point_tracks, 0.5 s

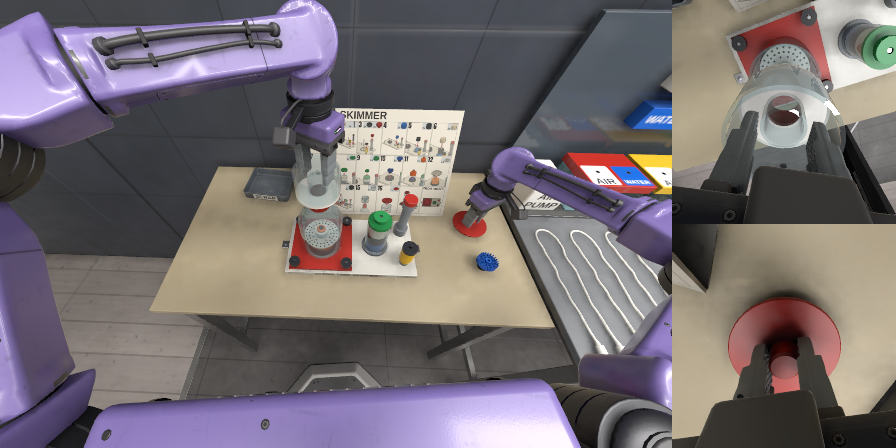R 405 -12 723, 0 59 81, 89 -38 27, 25. L -38 -102 475, 0 59 81, 85 43 -31, 44. Base. Head -3 54. Camera 1385, 0 -59 -81
0: (491.7, 191.1, 0.626)
1: (465.1, 221.8, 0.717)
2: (476.1, 216.2, 0.729)
10: (310.8, 112.4, 0.378)
11: (329.5, 176.9, 0.465)
12: (302.6, 165.1, 0.485)
base: (0.000, 0.000, 0.000)
head: (-0.051, 0.943)

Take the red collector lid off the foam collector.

0: (491.6, 191.1, 0.625)
1: (462.5, 223.0, 0.714)
2: (478.4, 215.0, 0.731)
10: (311.0, 115.7, 0.382)
11: (334.8, 181.3, 0.465)
12: (298.1, 165.1, 0.492)
head: (-0.050, 0.943)
